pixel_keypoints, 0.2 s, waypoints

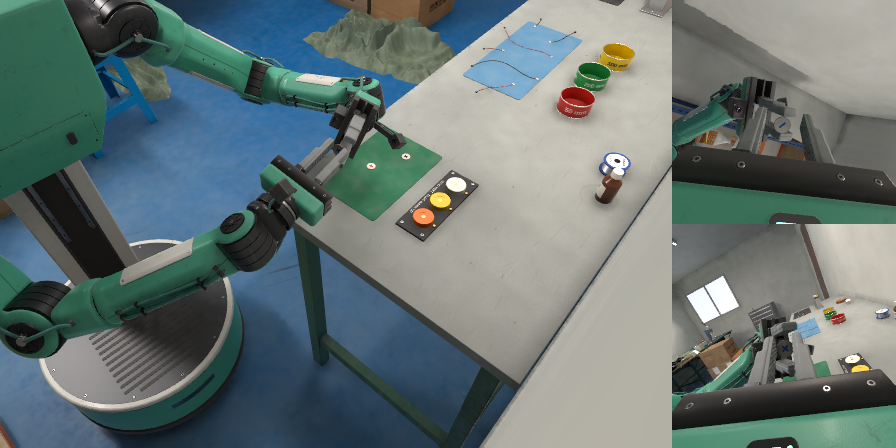R -3 -119 810, 63 -70 35, 77 60 -20, 19. L 15 -126 831, -22 58 -78, 37 -69 -62, 40. Camera 1579, -3 -63 -78

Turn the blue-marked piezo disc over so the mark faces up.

R444470498485390503501407504 L525339510519363513505404513
